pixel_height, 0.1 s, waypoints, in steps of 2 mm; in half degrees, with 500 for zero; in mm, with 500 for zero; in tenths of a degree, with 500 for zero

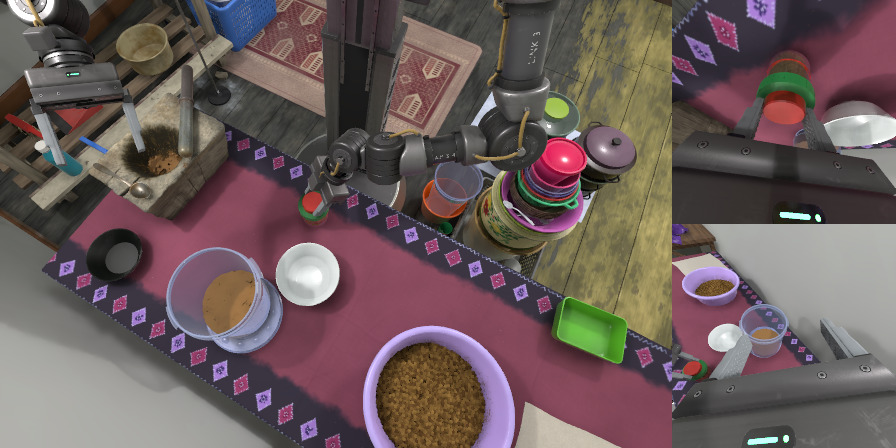R -363 471 297, 26 47 -84, -84 -33 -44, 96. L -57 819 367, -42 90 -15, 34 0 -94, 54. Base. Camera 1614, 0 94 35, 100 0 0

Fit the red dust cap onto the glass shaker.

R101150571 L313200397500499500525 B500500499
